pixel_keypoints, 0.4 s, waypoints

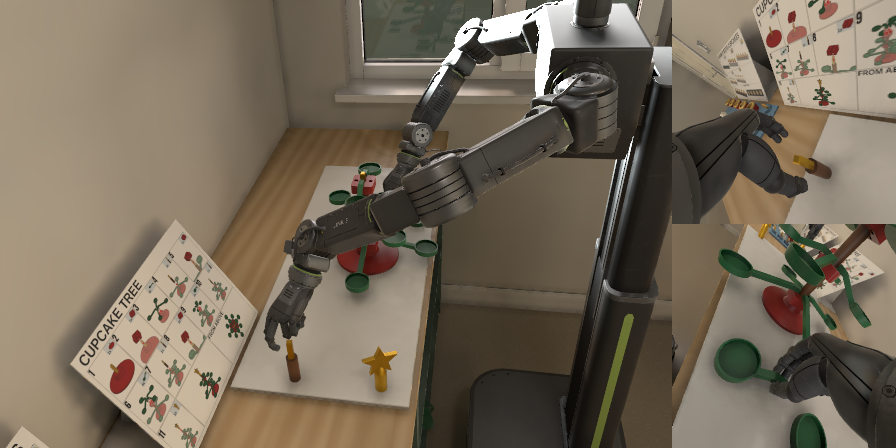R 181 -51 1708, 8 82 57, -67 47 -58, 9, tips 13 28 105, 20 50 105, 6 50 106, -8 34 56, -18 33 50. L -95 215 1195, 8 82 57, 67 -46 58, 58, tips 13 -4 104, 20 -75 106, 5 -75 105, -8 -33 56, -18 -33 50. Base. Camera 991, -8 -82 -57

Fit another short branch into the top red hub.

R562404491565458490561462493t501517494i498492498m499494496r500500497l501500498 L443592500464646499437678501t500500500i500500500m500500500r500500500l500500500 B500500500
